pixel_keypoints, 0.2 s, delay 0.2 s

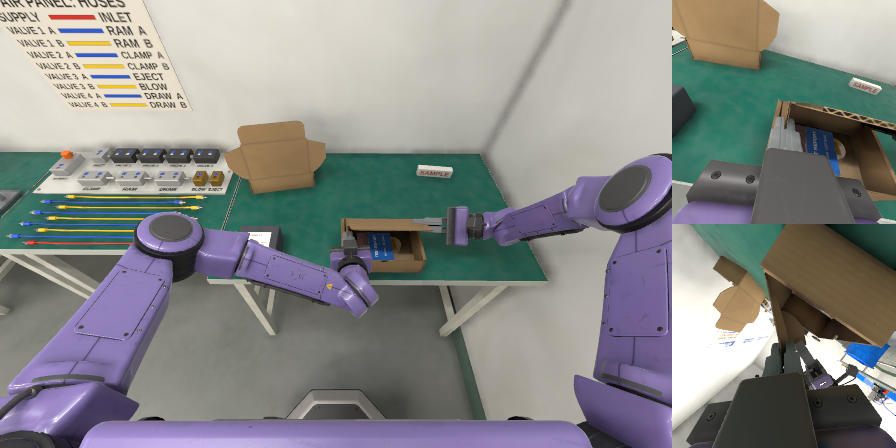R 223 2 709, -91 -3 42, 2 99 11, 7. L 33 38 700, -2 -48 88, 100 -6 -1, 2. Base. Head 0 52. Camera 698, 0 -62 -79

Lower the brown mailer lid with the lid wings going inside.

R628501501579493501579504500 L504571448506529459501529459 B500500500 E500499
